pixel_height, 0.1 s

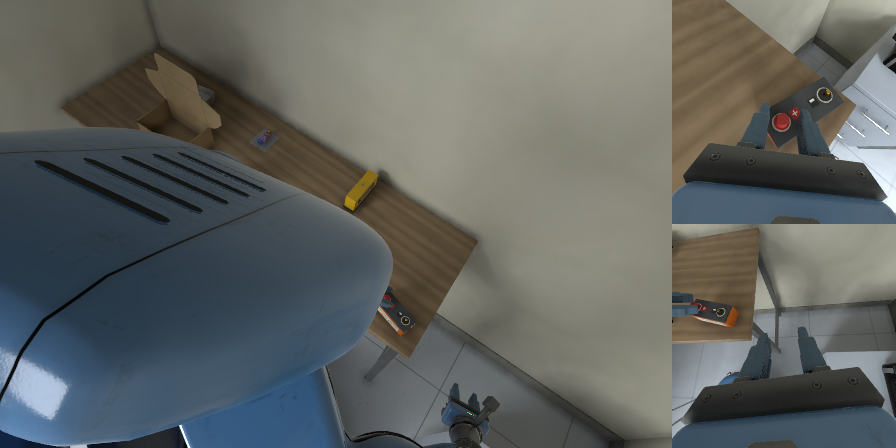R 431 1065 149, 34 70 63, 88 0 -47, 39. L 280 1179 449, 73 69 -2, -3 0 -100, 39. Base. Camera 1251, 9 86 51, 100 -10 0

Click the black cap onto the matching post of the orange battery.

R462394186 L383292087505510530500 B500500500
